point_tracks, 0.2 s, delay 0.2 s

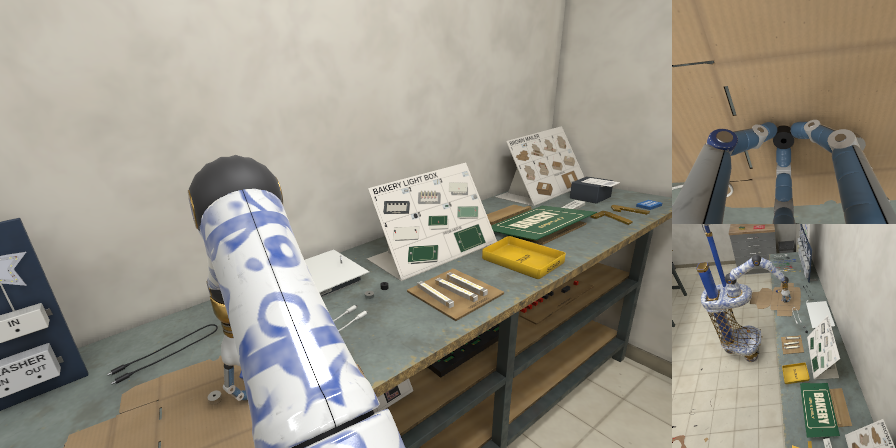R -171 339 772, 10 92 37, -97 1 25, 21, tips 0 -18 146, 16 9 146, -17 9 146. Base. Camera 594, -10 -93 -36
0: (241.4, 339.8, 0.728)
1: (261.7, 387.5, 0.767)
2: (243.7, 385.5, 0.777)
3: (0.000, -0.018, 0.146)
4: (0.016, 0.009, 0.146)
5: (-0.017, 0.009, 0.146)
base: (0.000, 0.000, 0.000)

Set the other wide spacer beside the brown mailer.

0: (241.8, 329.0, 0.717)
1: (263.6, 380.1, 0.752)
2: (240.4, 372.8, 0.775)
3: (0.000, -0.027, 0.147)
4: (0.022, 0.013, 0.146)
5: (-0.023, 0.013, 0.146)
